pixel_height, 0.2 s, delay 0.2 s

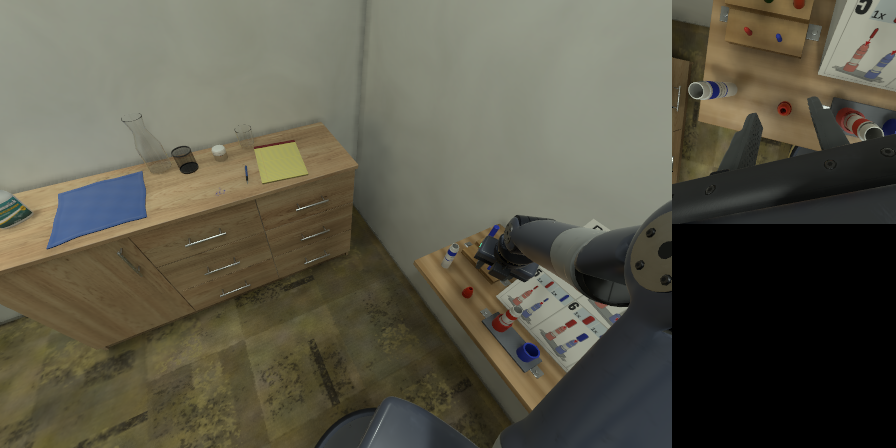R 392 592 365, 19 94 27, 81 0 -59, 50. Base. Camera 732, 0 75 66, 100 0 0

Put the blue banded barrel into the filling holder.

R464243137501482500500 B500500500
